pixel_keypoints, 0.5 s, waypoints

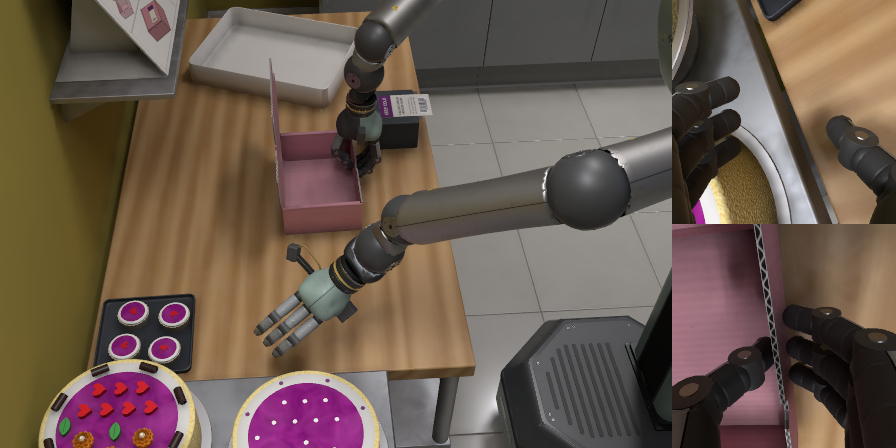R 41 -128 1664, -5 68 73, 100 -1 8, 3, tips 0 -12 145, 23 9 146, 0 9 147, -23 10 146. L -91 177 1314, -68 60 42, 35 -23 91, 58, tips 0 39 145, 23 -37 147, 0 -37 146, -23 -37 147. Base. Camera 1992, -2 -69 -73

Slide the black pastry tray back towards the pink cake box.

R522342500504408499533408501t500479500i500522500m500521500r500520500 L493596500455644501434671498t500500500i500499500m500499500r500499500 B500500500
